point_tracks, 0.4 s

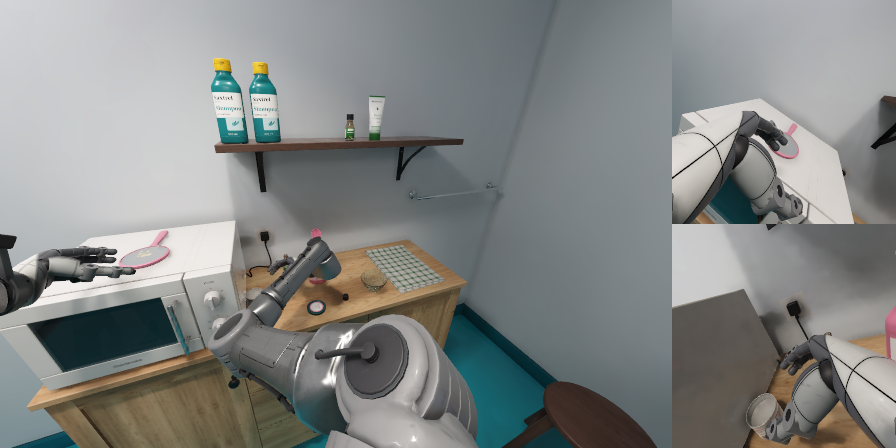R -235 201 836, -82 57 -1, -30 -41 86, 77, tips 11 4 134, 26 98 136, 6 98 135, -11 43 71. L -465 81 479, 45 9 89, 86 21 -46, 78, tips 11 -4 134, 26 -98 135, 6 -98 135, -11 -43 71. Camera 1426, 0 -91 -41
0: (298.2, 258.6, 0.837)
1: (272.5, 285.8, 0.794)
2: (271.0, 269.5, 0.878)
3: (0.011, 0.004, 0.134)
4: (0.026, 0.098, 0.136)
5: (0.006, 0.098, 0.135)
6: (-0.011, 0.043, 0.071)
10: (20.3, 265.6, 0.372)
11: (125.9, 268.0, 0.457)
12: (106.6, 254.9, 0.501)
13: (0.011, -0.004, 0.134)
14: (0.026, -0.098, 0.135)
15: (0.006, -0.098, 0.135)
16: (-0.011, -0.043, 0.071)

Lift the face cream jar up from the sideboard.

0: (298.7, 263.5, 0.861)
1: (274.6, 291.0, 0.816)
2: (272.3, 275.2, 0.900)
3: (0.011, 0.005, 0.134)
4: (0.026, 0.098, 0.135)
10: (20.4, 265.6, 0.372)
11: (126.0, 268.0, 0.457)
12: (106.6, 254.9, 0.502)
13: (0.011, -0.005, 0.134)
